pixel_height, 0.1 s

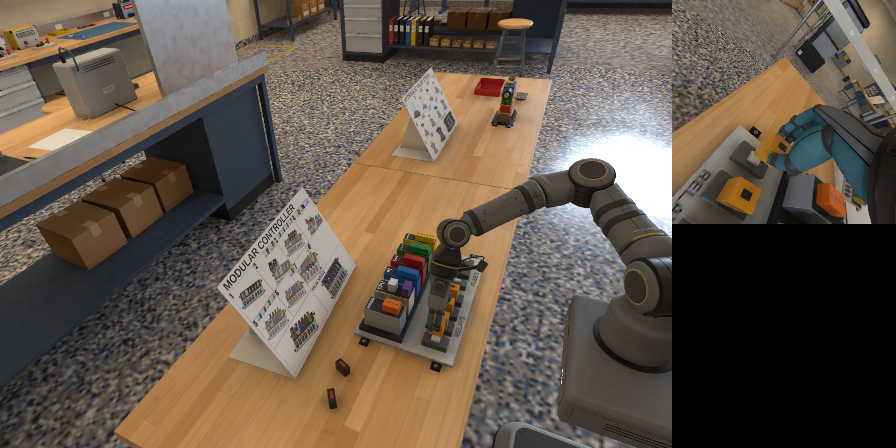R 181 793 656, 0 100 0, -49 0 -87, 18, tips 12 24 104, 19 54 105, 4 55 105. Base. Camera 889, -4 60 80, 100 7 0

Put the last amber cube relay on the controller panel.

R437324086500494500485t505525490i498483494m499492497 B500500500
